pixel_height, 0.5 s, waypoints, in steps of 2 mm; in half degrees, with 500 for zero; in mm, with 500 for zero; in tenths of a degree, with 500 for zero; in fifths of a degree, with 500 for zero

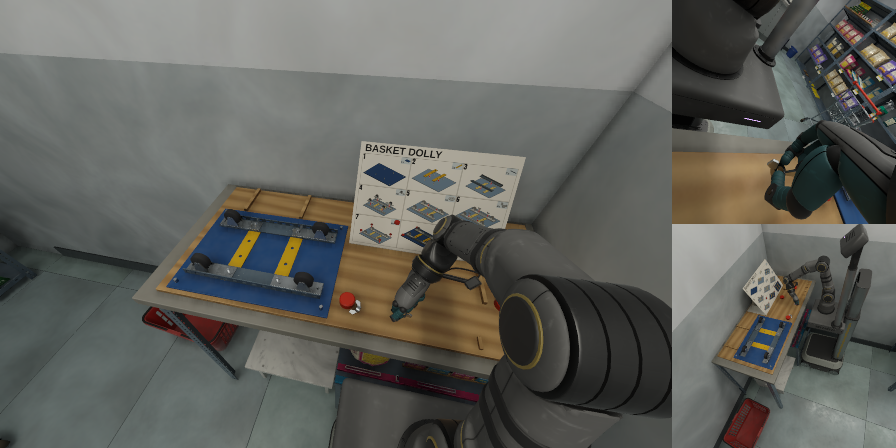R 152 554 265, 0 100 -1, -82 0 -57, 4, tips 15 27 91, 15 50 92, 6 37 53. Base. Head 11 45. Camera 1495, 0 71 71, 100 0 0

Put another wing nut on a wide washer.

R354283481499574500496t501506498i500495498m500500500 B500500500
